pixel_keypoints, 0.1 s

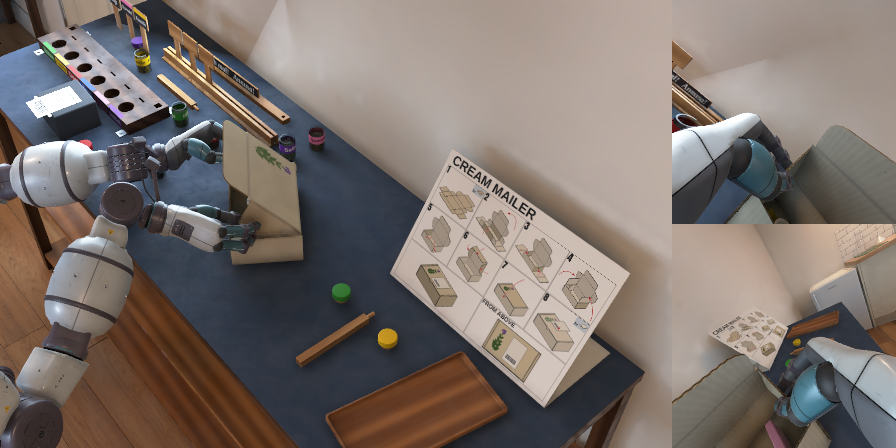R -183 2 1708, 70 -5 71, 61 57 -56, 5, tips 22 46 153, 30 74 156, 6 69 155. L -209 -152 1859, 92 38 -11, -38 77 -51, 1, tips 23 -47 153, 31 -71 156, 6 -66 154. Base. Camera 1324, 0 -70 -71

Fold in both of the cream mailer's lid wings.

R361506498407497498411505500t500500500i500499500m500500500 L358370501405403502408396500t502484494i499515494m500504498 B500500500
